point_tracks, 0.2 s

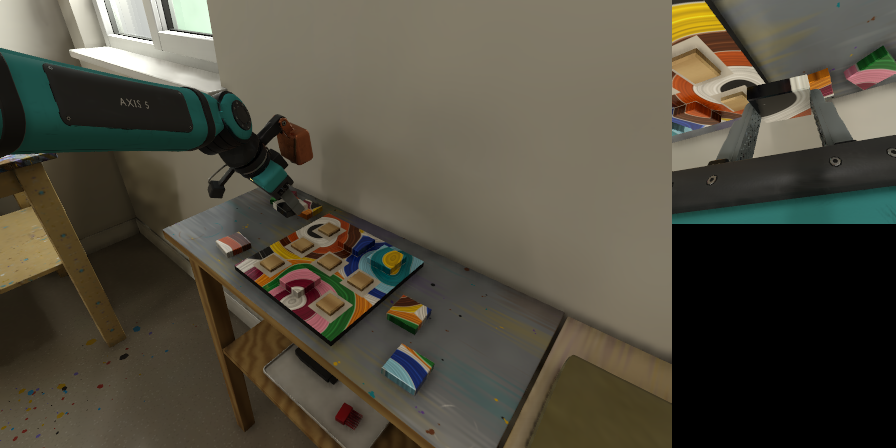R -96 -45 753, 41 52 75, -64 -43 64, 51. Camera 448, 0 -83 -55
0: (255.1, 164.0, 0.663)
1: (298.2, 208.0, 0.730)
2: (279.1, 194.5, 0.776)

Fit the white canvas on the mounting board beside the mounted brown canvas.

0: (257.3, 162.2, 0.670)
1: (299.0, 208.9, 0.728)
2: (287.6, 195.5, 0.774)
